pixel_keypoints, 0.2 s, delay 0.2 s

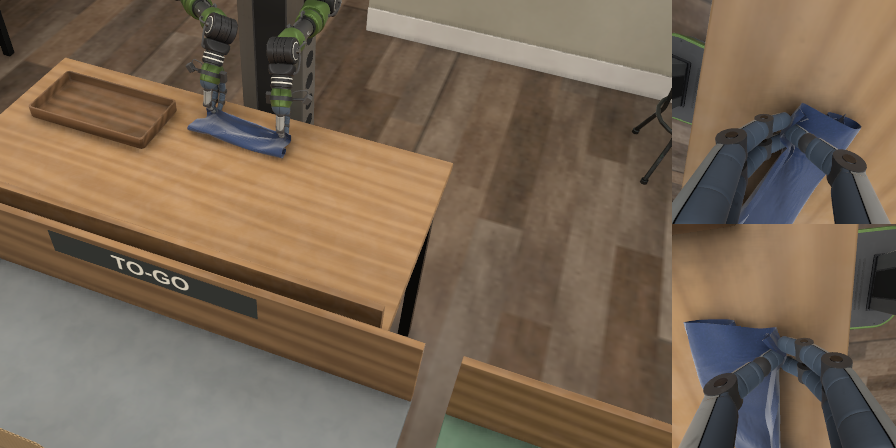R -358 -347 2099, -4 68 73, 37 -67 64, 0, tips 0 -8 146, 12 2 147, -12 3 147. L -155 -267 2038, -4 68 73, -5 73 -68, 0, tips 0 9 145, 12 -2 147, -12 -2 147. Base. Camera 1347, 4 -68 -73

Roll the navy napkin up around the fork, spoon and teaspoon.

R377276504379329504382323504t500518491i500485492m500485492 L446312503446365503447358503t500479489i500518490m500518490 B500500500
